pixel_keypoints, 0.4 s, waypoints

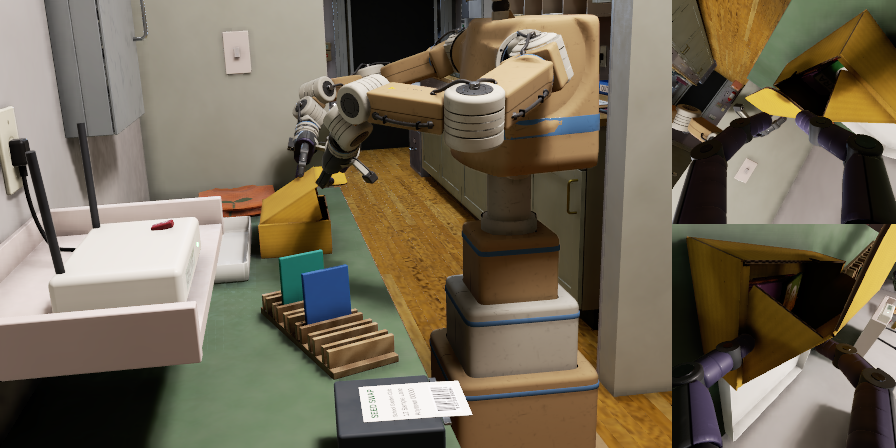R -87 -98 1744, -9 78 -62, 16 -60 -78, 54, tips 0 -34 145, 0 36 147. L 2 -102 1516, -8 30 95, -68 68 -28, 21, tips 0 19 146, 0 -19 146. Base. Camera 484, -6 -96 -27

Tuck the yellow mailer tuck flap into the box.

R468387502460460506465422497t500480501i500500500 L518356532500406524513402523t500494500i500506500 B500500500
